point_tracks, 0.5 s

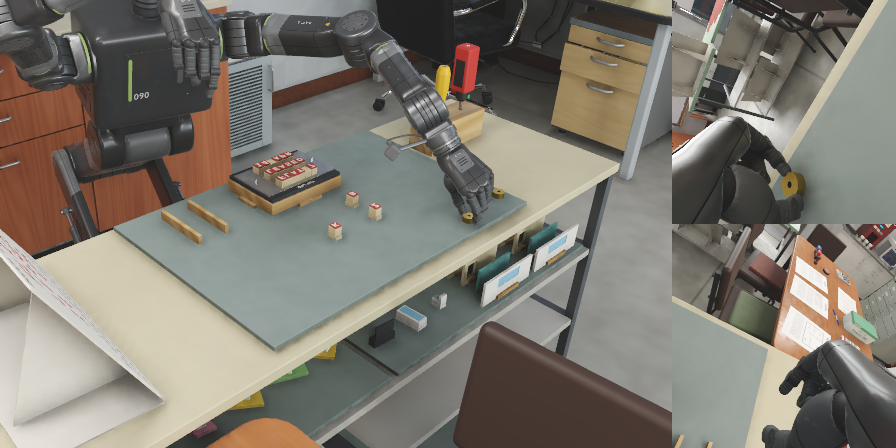R -215 -227 1258, -5 85 52, 54 46 -70, 21, tips 15 22 124, 15 72 126, 6 43 74, -10 40 66, -22 39 60. L 261 -19 1522, 24 72 65, -54 -46 71, 10, tips 15 -28 124, 15 -64 125, 6 -43 71, -10 -40 63, -21 -39 57. Base. Camera 793, 4 -85 -52
0: (198.5, 8.2, 1.195)
1: (196.4, 78.0, 1.272)
2: (207.1, 86.5, 1.243)
3: (0.015, 0.022, 0.124)
4: (0.015, 0.072, 0.126)
5: (0.006, 0.043, 0.074)
6: (-0.010, 0.040, 0.066)
7: (-0.022, 0.039, 0.060)
10: (460.0, 166.3, 1.443)
11: (463.3, 209.8, 1.532)
12: (473.6, 216.8, 1.511)
13: (0.015, -0.028, 0.124)
14: (0.015, -0.064, 0.125)
15: (0.006, -0.043, 0.071)
16: (-0.010, -0.040, 0.063)
17: (-0.021, -0.039, 0.057)
base: (0.000, 0.000, 0.000)

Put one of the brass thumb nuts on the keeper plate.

0: (198.4, 8.0, 1.195)
1: (196.2, 77.7, 1.272)
2: (207.2, 86.3, 1.243)
3: (0.015, 0.021, 0.124)
5: (0.006, 0.044, 0.074)
7: (-0.021, 0.039, 0.060)
10: (440.0, 147.6, 1.425)
11: (443.9, 192.9, 1.513)
12: (451.5, 197.1, 1.501)
13: (0.016, -0.037, 0.122)
14: (0.016, -0.055, 0.123)
15: (0.006, -0.044, 0.065)
16: (-0.010, -0.040, 0.058)
17: (-0.021, -0.040, 0.053)
